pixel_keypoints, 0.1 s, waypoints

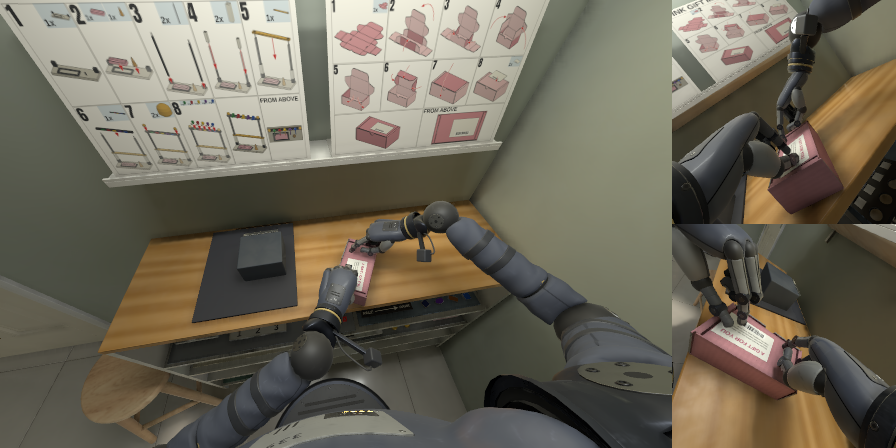R 108 86 655, -13 64 76, -94 -32 12, 0, tips 33 78 94, 29 108 122, 5 40 64, -9 38 59, -22 38 55. L 40 143 574, 21 8 97, -25 97 -3, 0, tips 24 -38 125, 16 -55 126, 7 -44 74, -10 -40 66, -21 -39 60. Base. Head -9 49. Camera 1422, 0 -66 -75

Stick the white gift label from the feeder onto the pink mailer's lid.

R545509518540548514533545516t500499501i496474505m500500500r500500500l500500500 L496591521504586517507570518t492511502i499500500m500500500r500500499l501500499 B500500500 E501500
